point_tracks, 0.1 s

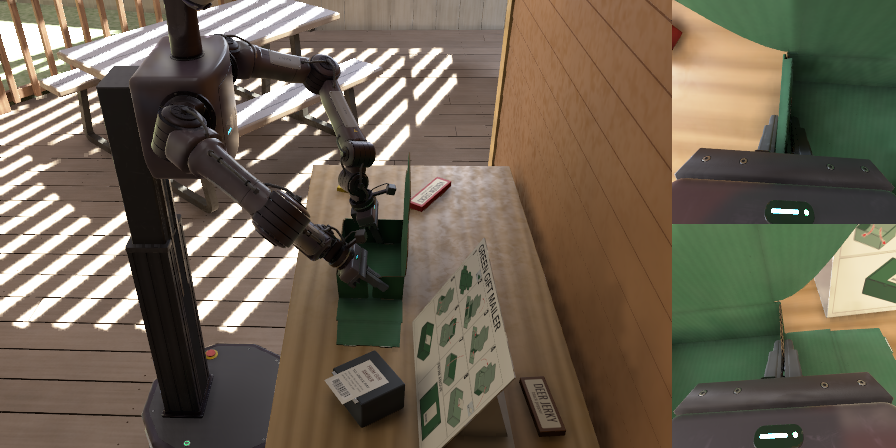R 120 156 1721, 78 55 30, -9 56 -82, 2. L 125 35 1943, 37 73 57, -8 64 -76, 16. Base. Camera 1950, -2 -83 -56
0: (345.6, 258.9, 1.685)
1: (382.0, 281.4, 1.730)
2: (381.8, 286.9, 1.712)
10: (363.7, 204.2, 1.875)
11: (378.0, 239.3, 1.930)
12: (378.4, 231.2, 1.957)
base: (0.000, 0.000, 0.000)

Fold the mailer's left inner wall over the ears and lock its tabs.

0: (345.1, 260.5, 1.689)
1: (381.7, 282.8, 1.733)
2: (381.5, 287.8, 1.716)
10: (363.7, 208.8, 1.881)
11: (377.7, 242.9, 1.940)
12: (377.9, 235.0, 1.965)
base: (0.000, 0.000, 0.001)
